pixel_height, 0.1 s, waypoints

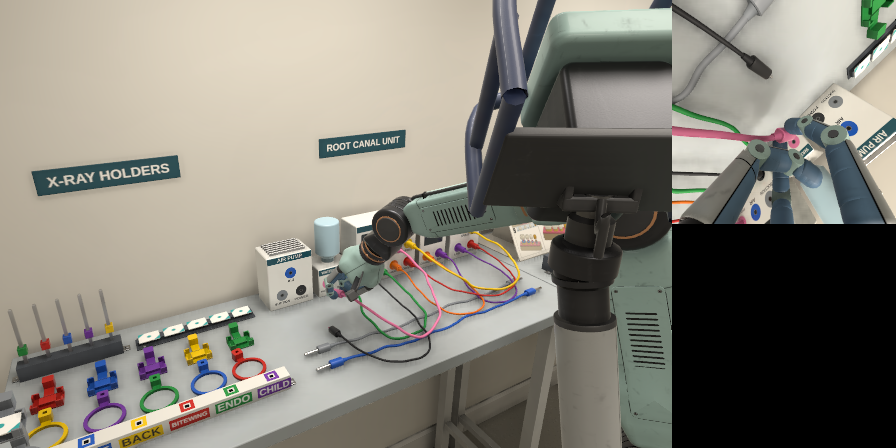R 0 482 845, -43 81 41, -58 -59 56, 20, tips 0 28 102, 13 2 145, -13 2 145. Base. Camera 553, -1 36 93, 100 2 0

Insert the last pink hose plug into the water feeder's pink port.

R344283073500534500485t500500499i481497489m520496489 B500499500
